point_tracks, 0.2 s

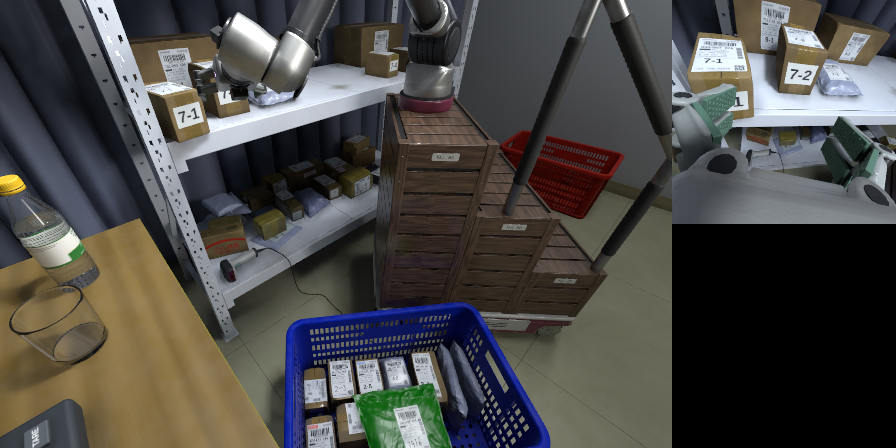R -257 -326 732, -43 -12 90, 89 -21 40, 112. Camera 1179, -1 -79 -61
0: (235.1, 71.7, 0.625)
1: (199.2, 88.8, 0.706)
2: (255.7, 87.0, 0.758)

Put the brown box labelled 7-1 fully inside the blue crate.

0: (233.0, 76.7, 0.630)
1: (190.5, 93.1, 0.696)
2: (245.6, 88.0, 0.762)
